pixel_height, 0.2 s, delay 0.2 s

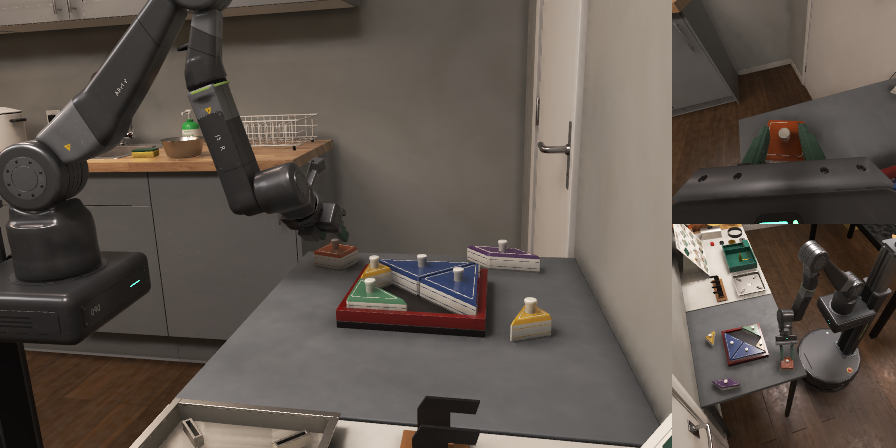R -22 319 1151, 35 59 72, 90 0 -44, 41. Base. Camera 387, -1 25 97, 100 5 0

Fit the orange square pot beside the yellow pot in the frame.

R334239053500500500490 B500500500
